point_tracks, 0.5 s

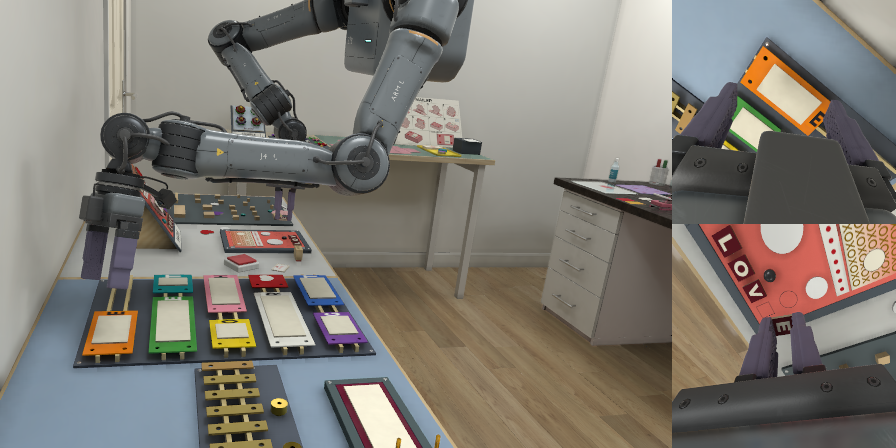R -131 -24 1489, -10 96 27, -99 -9 -5, 19. L -346 77 885, -14 99 -5, -67 -6 74, 94. Base. Camera 1276, 10 -96 -27
0: (286.4, 166.4, 1.456)
1: (290.6, 214.0, 1.490)
2: (275.1, 212.6, 1.488)
10: (116.5, 195.6, 0.891)
11: (89.7, 270.3, 0.927)
12: (118.8, 279.6, 0.843)
base: (0.000, 0.000, 0.000)

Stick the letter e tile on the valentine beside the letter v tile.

0: (294.0, 179.8, 1.463)
1: (296.7, 226.3, 1.500)
2: (283.8, 226.0, 1.491)
10: (117.0, 196.0, 0.891)
11: (90.2, 270.6, 0.927)
12: (119.4, 280.0, 0.843)
